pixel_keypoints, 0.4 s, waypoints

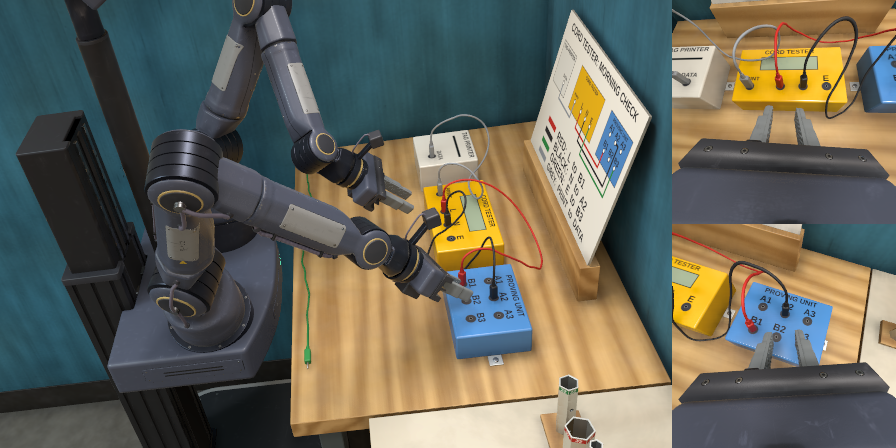R 210 110 1284, 75 36 55, 39 44 -81, 30. L 138 -47 1495, 80 39 46, 4 72 -69, 30. Camera 1003, -13 -78 -61

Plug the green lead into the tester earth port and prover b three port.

R570534511595595507612610506 L501387547534450557539421550
